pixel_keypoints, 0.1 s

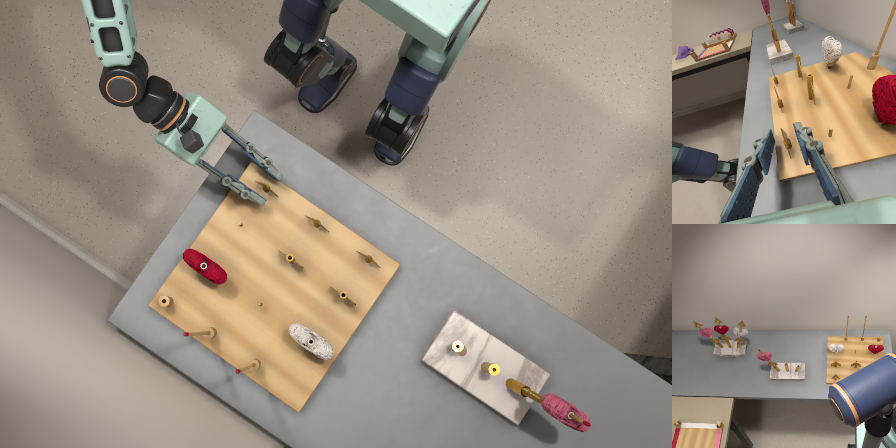R -124 -69 1360, 68 53 51, -57 82 -9, 36. Base. Camera 2158, 0 -12 -99

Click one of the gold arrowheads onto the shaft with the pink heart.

R373377510437419509417460509 B500500500
